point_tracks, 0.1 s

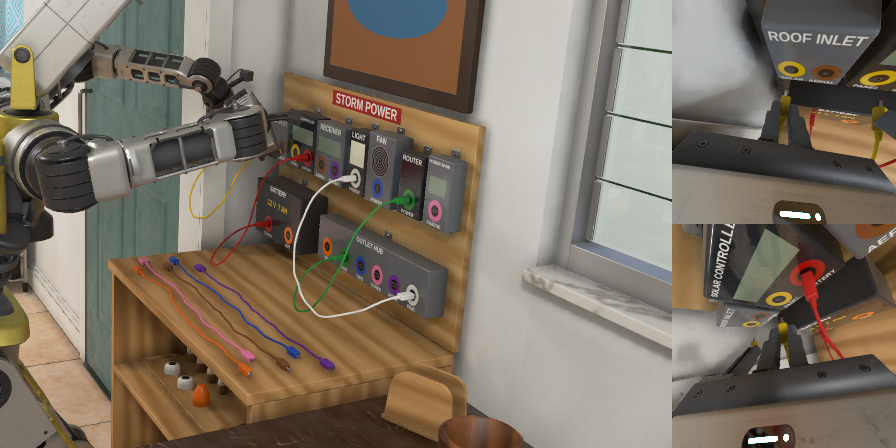R -137 -165 2009, 24 33 92, 31 87 -39, 12. L -205 -194 2108, 39 61 69, 48 51 -72, 12. Base. Camera 665, 7 -96 -27
0: (255.8, 125.5, 1.899)
1: (271.0, 142.5, 2.015)
2: (275.0, 154.5, 2.003)
10: (222.6, 103.3, 2.025)
11: (249.8, 142.6, 2.096)
12: (244.1, 136.6, 2.119)
base: (0.000, 0.000, 0.000)

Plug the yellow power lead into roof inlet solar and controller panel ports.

0: (258.8, 126.0, 1.904)
1: (274.6, 145.1, 2.017)
2: (277.1, 152.6, 2.009)
10: (224.8, 103.3, 2.028)
11: (250.9, 141.4, 2.104)
12: (247.4, 137.6, 2.118)
